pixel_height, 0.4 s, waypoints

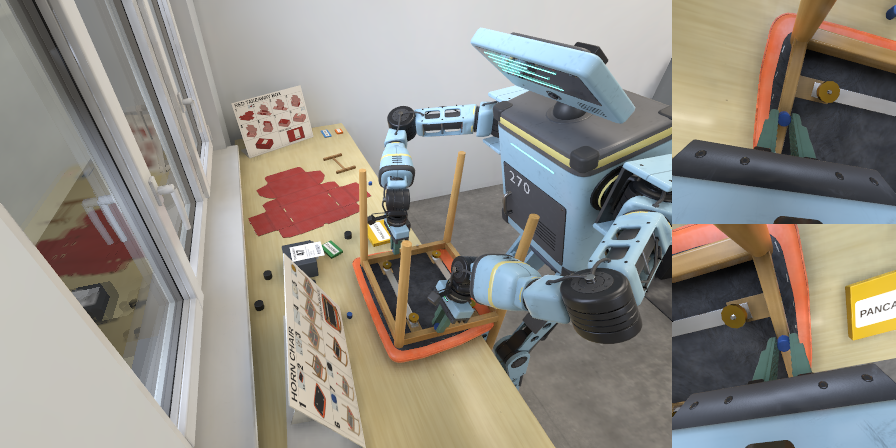R 153 862 931, 0 100 0, -23 0 97, 17. L 233 861 611, -28 96 -6, -24 0 97, 17. Base. Camera 945, -4 62 78, 100 6 0

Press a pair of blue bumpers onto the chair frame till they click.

R394247087500500500483 L438323086500500499483 B500500500
